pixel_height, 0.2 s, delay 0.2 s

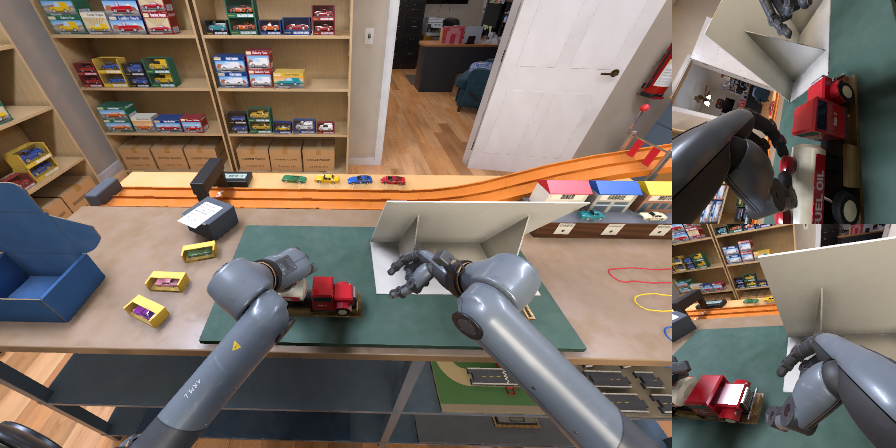R 128 474 370, -67 74 5, 21 11 97, 25, tips 17 18 124, 26 75 125, 6 44 75, -13 40 66. L -101 506 404, -22 86 45, -75 14 -65, 8, tips 17 -28 108, 25 -61 109, 6 -44 69, -13 -41 60. Base. Camera 618, 0 65 76, 100 0 0

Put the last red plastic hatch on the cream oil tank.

R395281144500500500499t500500500i501500500m500500500r500500500 L291279109500500500499t500500500i500502499m500500500r500500500 B500500500
